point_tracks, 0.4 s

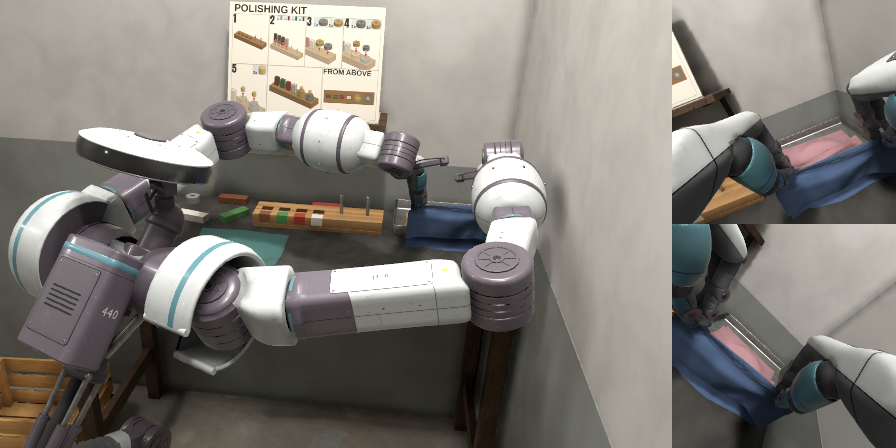R 400 -45 1625, 20 77 61, 7 -63 77, 0, tips 22 51 154, 30 70 156, 5 63 156. L 218 -64 1644, 22 76 61, -6 63 -77, 0, tips 18 -49 153, 30 -58 153, 6 -68 153. Base. Camera 1582, 3 -90 -43
0: (488.1, 167.2, 1.551)
1: (490.9, 207.8, 1.617)
2: (490.0, 203.1, 1.632)
3: (0.022, 0.051, 0.154)
4: (0.030, 0.070, 0.156)
5: (0.005, 0.063, 0.156)
10: (412.2, 160.4, 1.571)
11: (419.0, 200.7, 1.636)
12: (418.7, 196.1, 1.652)
13: (0.018, -0.049, 0.153)
14: (0.030, -0.058, 0.153)
15: (0.006, -0.068, 0.153)
base: (0.000, 0.000, 0.000)

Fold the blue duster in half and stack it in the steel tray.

0: (486.8, 181.1, 1.555)
1: (489.6, 220.7, 1.622)
2: (488.7, 215.7, 1.637)
3: (0.022, 0.065, 0.150)
4: (0.029, 0.058, 0.152)
5: (0.006, 0.057, 0.153)
10: (411.7, 170.6, 1.570)
11: (418.6, 210.1, 1.637)
12: (418.3, 205.3, 1.652)
13: (0.022, -0.059, 0.150)
14: (0.030, -0.054, 0.151)
15: (0.006, -0.067, 0.153)
